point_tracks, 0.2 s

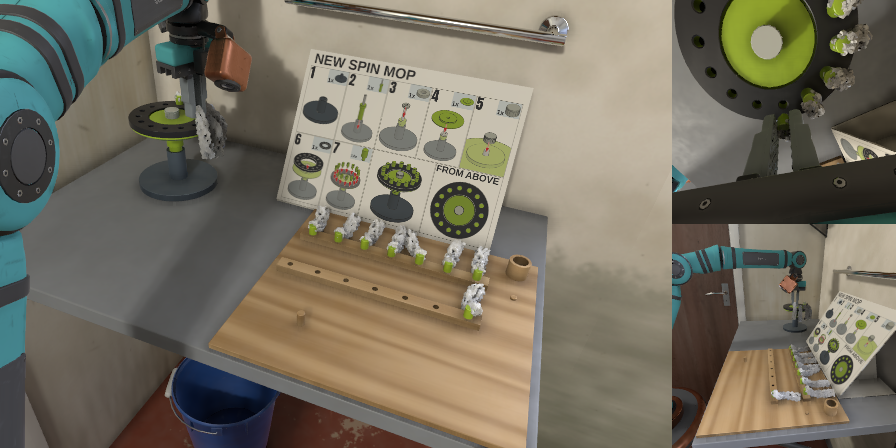R -256 -209 931, -7 83 56, 57 -43 70, 13. Camera 545, 7 -83 -56
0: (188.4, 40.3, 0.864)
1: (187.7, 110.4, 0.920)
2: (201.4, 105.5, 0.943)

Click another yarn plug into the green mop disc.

0: (186.3, 39.4, 0.866)
1: (188.1, 108.4, 0.926)
2: (196.6, 105.4, 0.940)
